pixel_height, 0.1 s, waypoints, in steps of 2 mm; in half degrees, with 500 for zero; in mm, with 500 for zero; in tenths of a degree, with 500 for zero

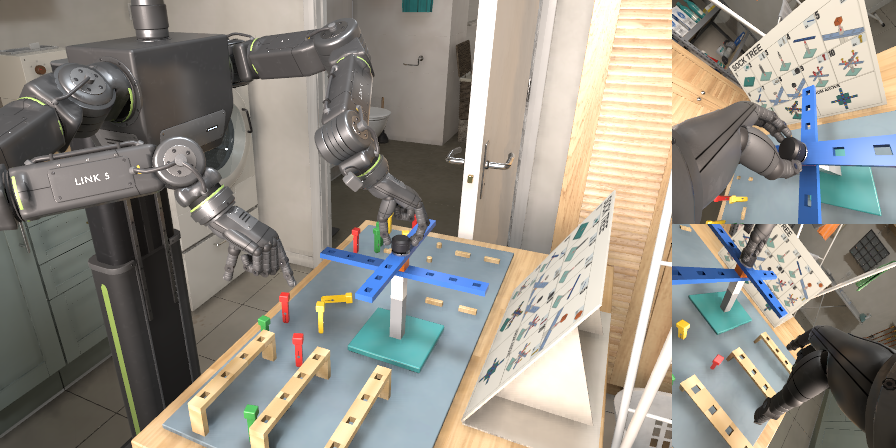R -120 405 679, 0 100 0, 98 0 -20, 60, tips 13 -10 103, 13 89 104, 5 36 62, -9 34 56, -18 33 50. L 104 410 812, 0 100 -1, -100 0 -8, 33, tips 12 -17 105, 20 -62 105, 6 -62 106, -8 -35 53, -18 -33 48. Base. Camera 1476, -1 43 91, 100 2 0

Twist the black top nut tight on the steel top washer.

R259277535500500500500t500500500i500500500m500500499l500500500 L399237532501495500499t500500500i501500500m500501500r500500502l501500501 B500500500
